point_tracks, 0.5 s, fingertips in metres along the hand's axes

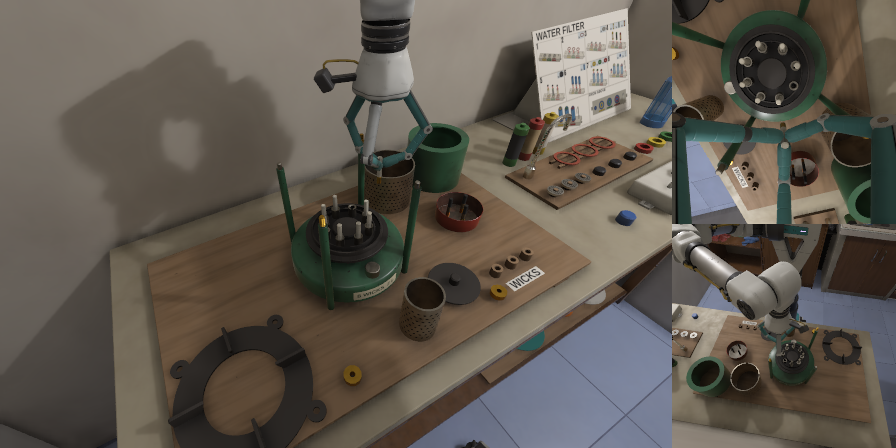R 73 -79 560, 5 73 68, 34 -66 67, 3, tips 0 -7 166, 7 4 167, -7 5 166. Camera 1322, -5 -72 -69
0: (380.9, 108.1, 0.478)
1: (376.2, 180.3, 0.552)
2: (379.6, 172.6, 0.568)
3 thumb: (0.000, -0.007, 0.166)
4 index: (0.007, 0.004, 0.167)
5 middle: (-0.007, 0.005, 0.166)

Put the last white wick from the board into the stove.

0: (350.2, 136.1, 0.515)
1: (349.8, 199.5, 0.591)
2: (352.7, 192.8, 0.604)
3 thumb: (0.000, -0.002, 0.164)
4 index: (-0.001, -0.001, 0.161)
5 middle: (0.001, 0.000, 0.161)
